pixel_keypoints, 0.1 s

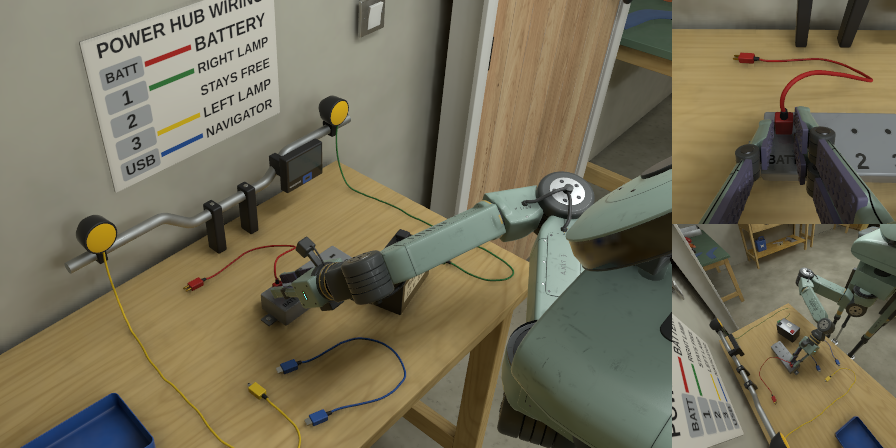R -95 119 1299, -59 14 80, 68 -45 58, 19. Camera 1823, 0 -78 -62

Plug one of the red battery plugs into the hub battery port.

R485586500439604497458584503
